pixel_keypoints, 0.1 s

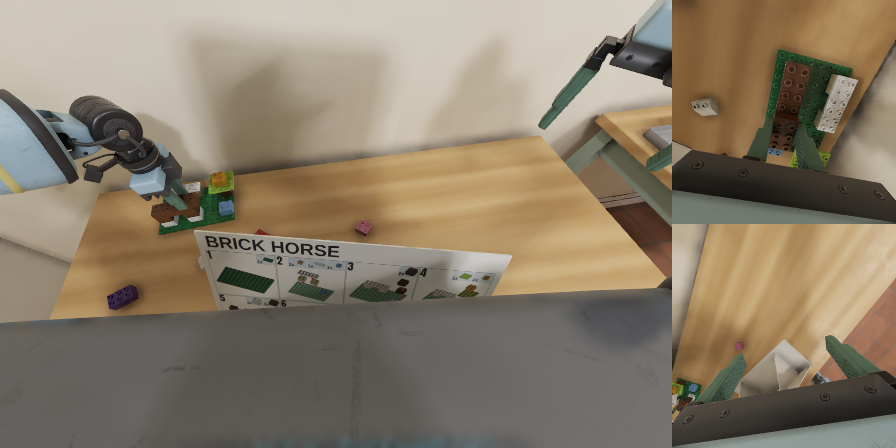R 324 -106 289, 0 49 87, 80 53 -30, 110. L -371 -61 570, 1 49 87, -24 -84 48, 31. Base. Head -3 60. Camera 550, 0 -50 -87

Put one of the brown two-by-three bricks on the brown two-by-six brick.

R887180501 L311409505346458491346467517 B500500500
